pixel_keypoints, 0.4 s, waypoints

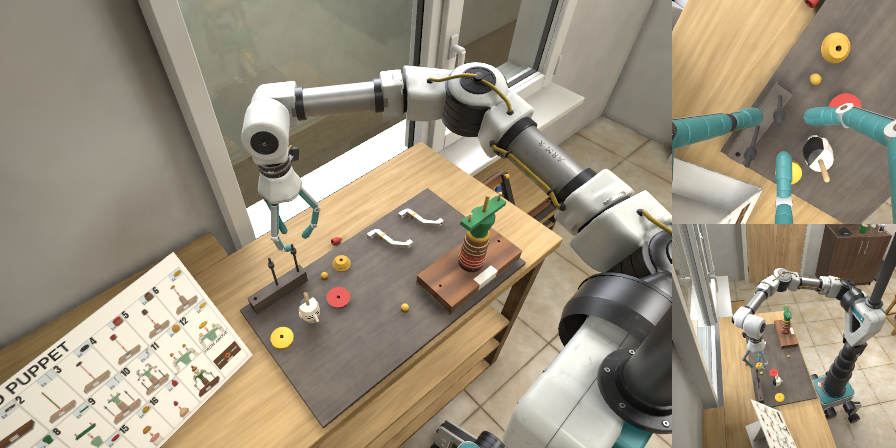R -96 28 991, 8 65 76, 68 52 -52, 41, tips 0 -28 200, 23 13 199, -23 13 199. Base. Camera 950, -7 -64 -76

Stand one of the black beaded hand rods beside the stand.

R444463504446510502461530506t500500500i500500500m500500500 B500500500
